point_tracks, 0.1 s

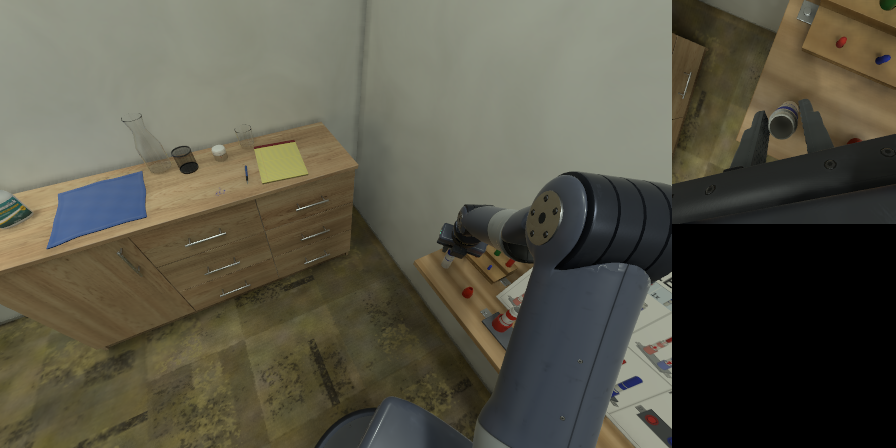R 344 79 803, 15 39 91, 90 33 -28, 33. Base. Camera 732, 0 -66 -75
0: (463.5, 235.8, 0.694)
1: (442.9, 246.7, 0.811)
2: (461.3, 253.2, 0.796)
base: (0.000, 0.000, 0.000)

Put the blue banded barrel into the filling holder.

0: (463.8, 235.7, 0.694)
1: (448.7, 248.6, 0.806)
2: (455.8, 251.1, 0.800)
